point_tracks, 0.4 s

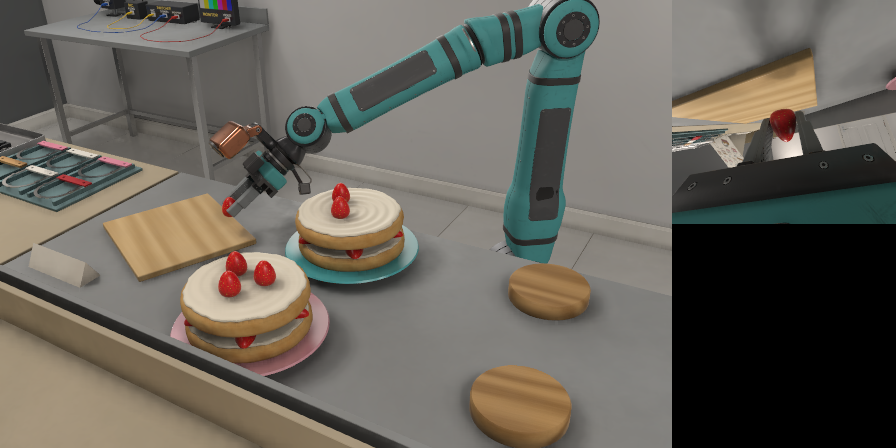R -216 -38 1402, -72 69 4, 36 43 -83, 33. Camera 699, -5 -88 -48
0: (272.0, 164.4, 1.397)
1: (227.6, 199.7, 1.424)
2: (233.6, 210.0, 1.380)

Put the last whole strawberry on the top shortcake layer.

0: (308.3, 134.2, 1.342)
1: (261.4, 172.7, 1.363)
2: (270.1, 181.9, 1.322)
